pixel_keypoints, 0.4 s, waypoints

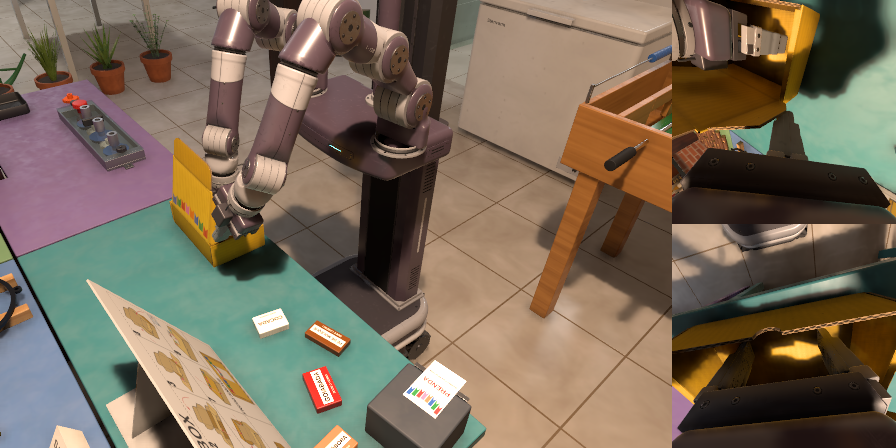R -263 5 1212, -8 82 57, 61 50 -62, 89. L -234 21 1038, -50 49 72, 51 83 -21, 0. Base. Camera 765, 2 -79 -61

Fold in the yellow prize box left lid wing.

R388442507379489508401525505 L416439538393492528389481528 B500500500
